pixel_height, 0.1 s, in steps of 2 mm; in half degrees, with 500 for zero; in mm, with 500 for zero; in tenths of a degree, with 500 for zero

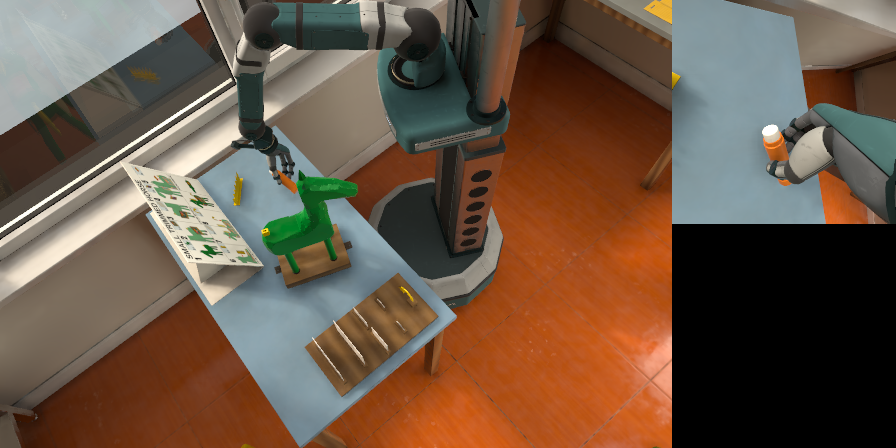R -364 1333 889, 2 82 -57, 40 51 76, 23, tips 15 26 124, 21 64 125, 4 64 125. Base. Camera 2108, -13 88 47, 99 14 0

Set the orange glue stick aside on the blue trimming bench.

R281177389498490518485t501516496i499492497m500494498 B500500500
